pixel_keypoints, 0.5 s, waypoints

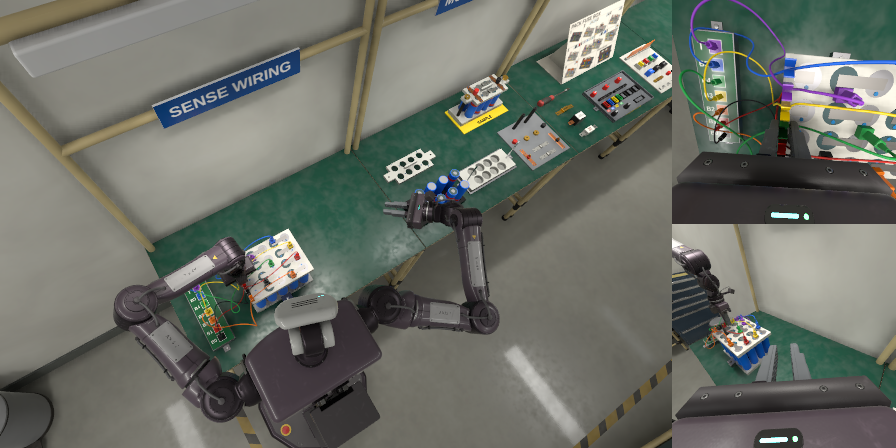R 175 -53 1350, -93 -10 35, 25 -87 42, 18. L -335 197 1423, -7 42 90, 84 -46 28, 15. Base. Camera 1560, 7 -42 -91

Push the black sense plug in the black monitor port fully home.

R586480500549482500552468500 L399563484411575486399585484 B500500500
